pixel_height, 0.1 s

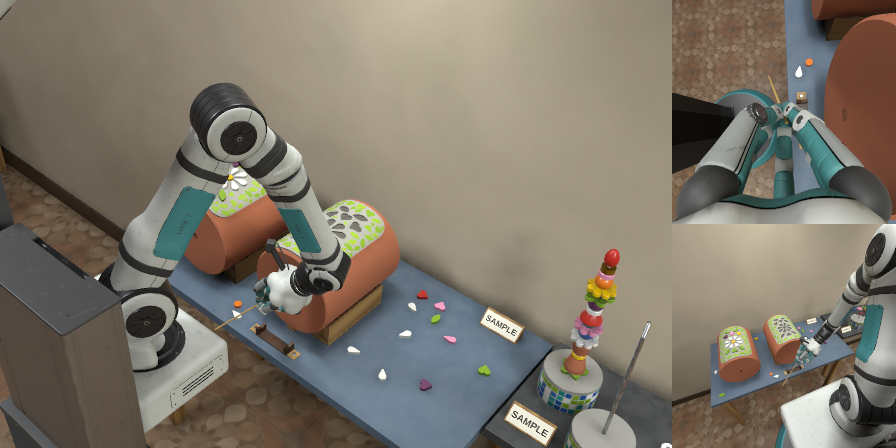R -106 1142 1202, -53 75 40, 81 59 -2, 0, tips 0 -9 147, 8 -5 151, 6 4 149, -2 4 149, -7 -3 146. Base. Camera 1298, 3 61 79, 100 -4 0

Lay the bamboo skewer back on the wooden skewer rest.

R273311141508524516501t501512493i488507493m490487491r502488494l509504494 B500500500
